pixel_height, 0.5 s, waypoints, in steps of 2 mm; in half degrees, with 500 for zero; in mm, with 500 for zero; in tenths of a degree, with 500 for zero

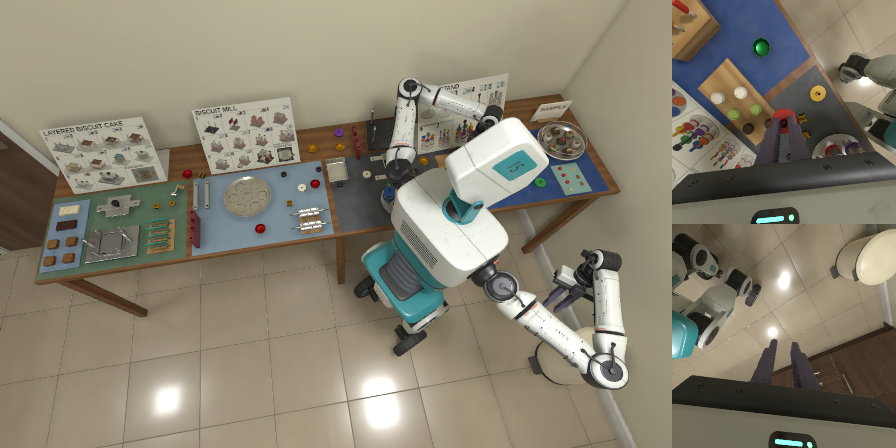R 713 1212 292, -16 95 -26, 85 0 -53, 26. L 529 1200 888, 1 100 0, -34 0 -94, 14. Base. Camera 2175, -1 89 45, 100 2 0

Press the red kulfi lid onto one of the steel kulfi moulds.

R551305482 L468161488500500500486 B509500503
